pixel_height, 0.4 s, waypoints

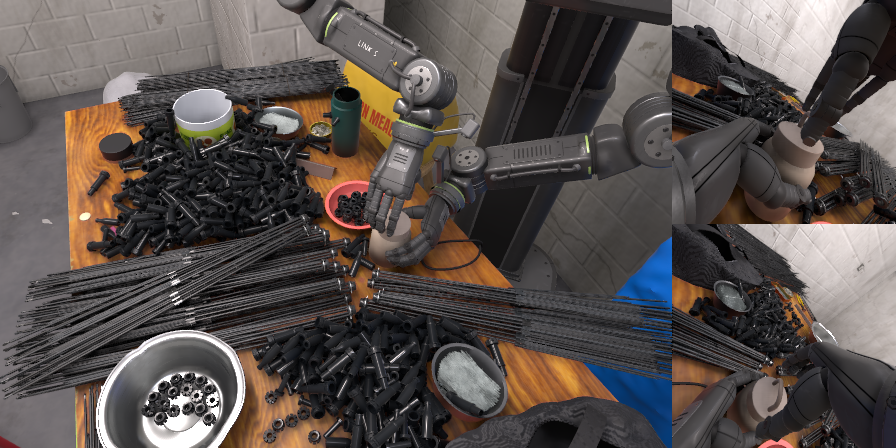R 105 579 515, 1 100 0, -47 0 -88, 72, tips 13 -3 104, 18 82 105, 3 82 105, -11 82 102, -23 81 89. L 95 652 519, -93 34 -12, -13 0 99, 59, tips 16 -5 104, 17 -75 105, 4 -76 106, -10 -76 102, -22 -73 92. Camera 703, 1 76 64, 100 -1 0

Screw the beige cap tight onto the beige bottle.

R363177186491485477499t499499500i500500500m500500500r500501500l500502499 L387237050501500500485t499452485i499527496m501514498r501507500l499500500
